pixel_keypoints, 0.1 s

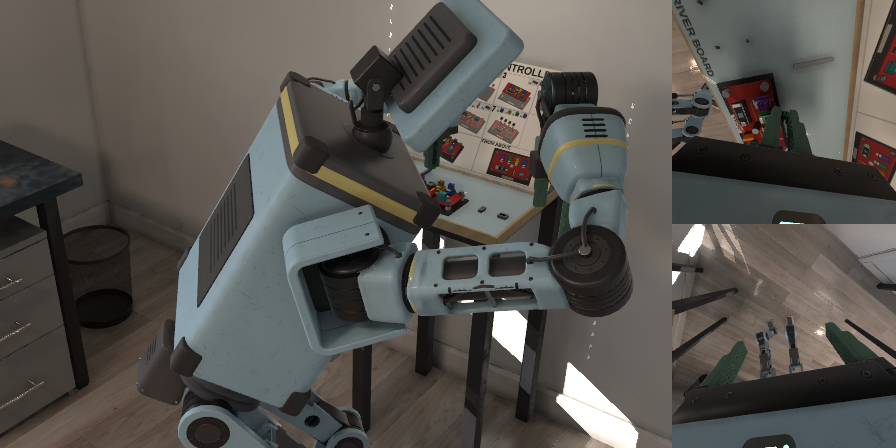R 352 -13 1381, 0 88 48, 12 48 -87, 110. L 235 -151 2075, 0 87 48, 87 -24 42, 11. Base. Camera 1757, 0 -88 -48

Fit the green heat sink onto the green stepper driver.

R723386500 L596346490596413491590417490 B500500500
